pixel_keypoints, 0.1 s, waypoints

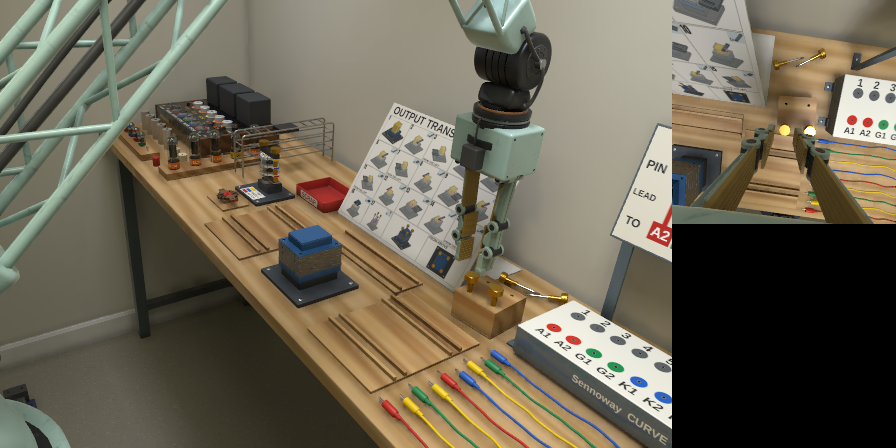R 245 50 1047, -6 89 45, 56 40 -72, 37. Camera 639, 5 -89 -45

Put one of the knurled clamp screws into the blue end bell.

R648450502625533502649554502
